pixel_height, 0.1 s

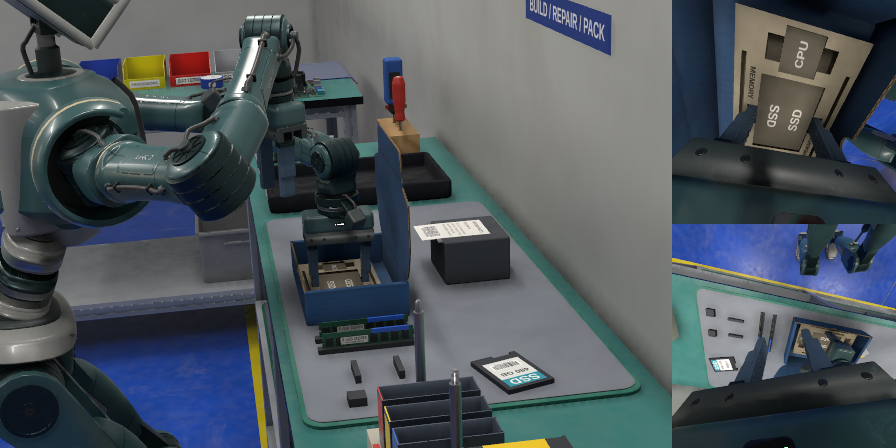R -109 435 1534, 0 100 0, -53 0 85, 48. L -31 656 1711, -2 100 1, -99 -2 -12, 70. Base. Camera 684, -2 31 95, 100 6 0

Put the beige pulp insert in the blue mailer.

R277183249 L340282025500501501515 B500500500
